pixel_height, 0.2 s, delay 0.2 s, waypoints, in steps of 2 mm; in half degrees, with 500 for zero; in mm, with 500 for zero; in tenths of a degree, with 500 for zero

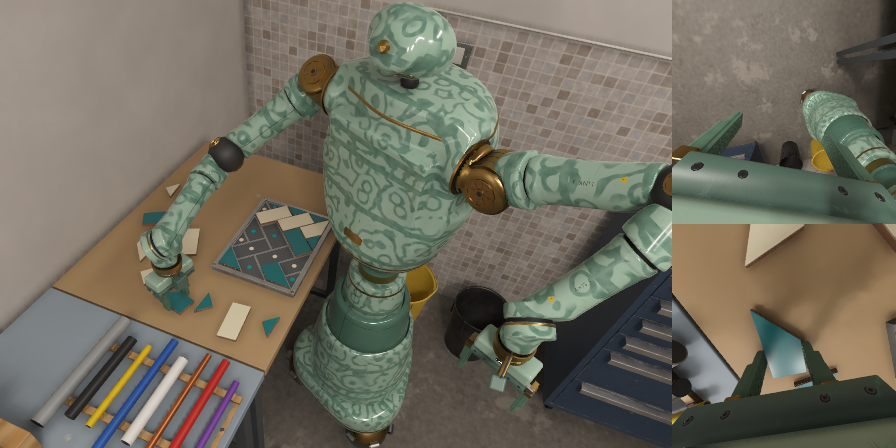R -331 990 716, 0 100 0, 55 0 83, 49. L 367 811 425, 0 100 0, -69 0 73, 110. Base. Camera 1808, 6 69 72, 100 -8 0

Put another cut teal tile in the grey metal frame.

R175292419500500500490 L488382499500499500500 B500500500
